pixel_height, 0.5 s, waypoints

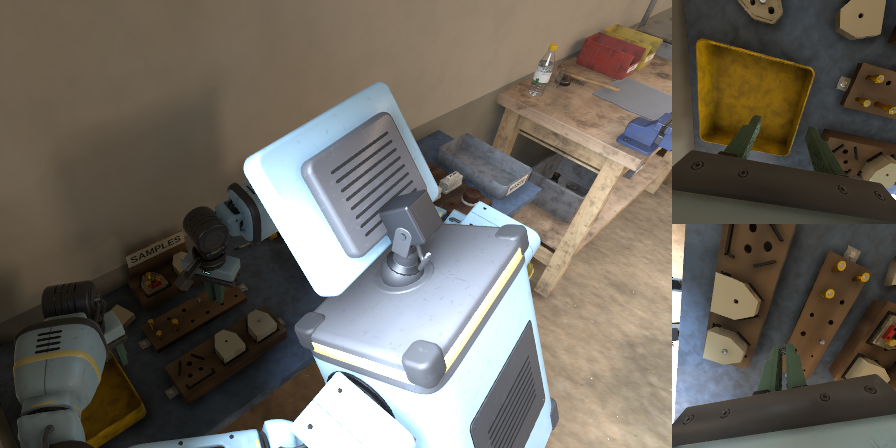R -208 869 674, 0 100 -1, -97 0 24, 8. L -392 875 488, 1 100 0, 74 0 67, 62. Base. Camera 973, 5 68 73, 100 -7 0

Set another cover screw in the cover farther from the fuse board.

R224327103500500500493 L103368098
